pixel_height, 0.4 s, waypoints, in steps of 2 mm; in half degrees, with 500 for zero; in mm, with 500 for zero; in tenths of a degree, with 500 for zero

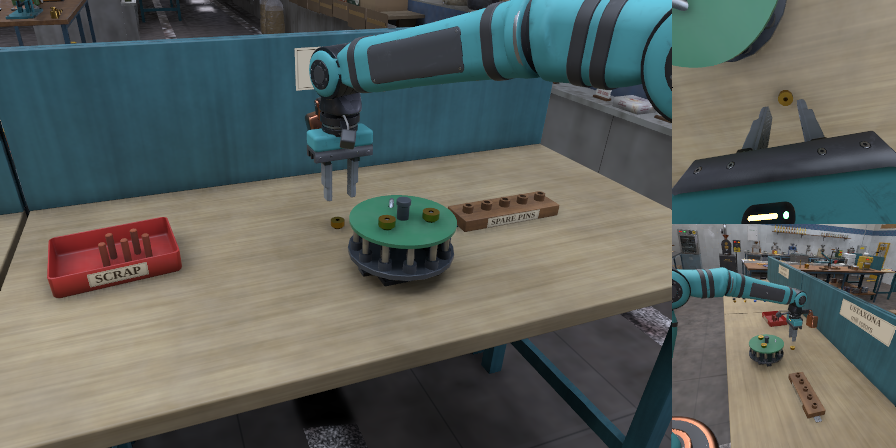R 8 414 884, 1 100 0, -93 1 -37, 36. Base. Camera 1294, 0 48 88, 100 0 0

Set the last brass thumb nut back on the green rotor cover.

R337207421500465501500 B500500500
